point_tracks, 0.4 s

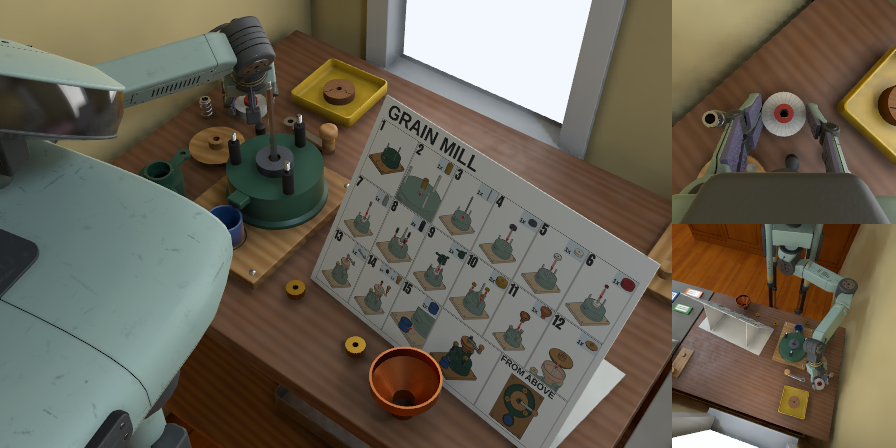R -152 -222 1548, -7 18 98, 99 -11 9, 56. Base. Camera 1004, -1 -68 -73
0: (247.9, 74.5, 1.431)
1: (228.1, 99.7, 1.545)
2: (270.9, 95.8, 1.552)
base: (0.000, 0.000, 0.000)

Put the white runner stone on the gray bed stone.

0: (247.6, 71.5, 1.426)
1: (230.6, 96.8, 1.541)
2: (267.9, 93.3, 1.547)
